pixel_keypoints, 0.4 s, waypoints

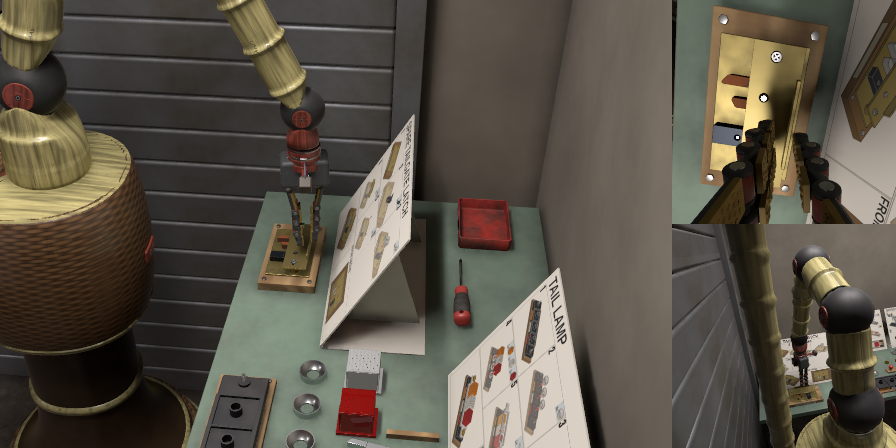R -59 15 1647, 0 81 59, 99 -6 8, 16. Base. Camera 1078, 0 -80 -59

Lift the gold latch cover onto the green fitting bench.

R471446514468519515477519512 B500500500
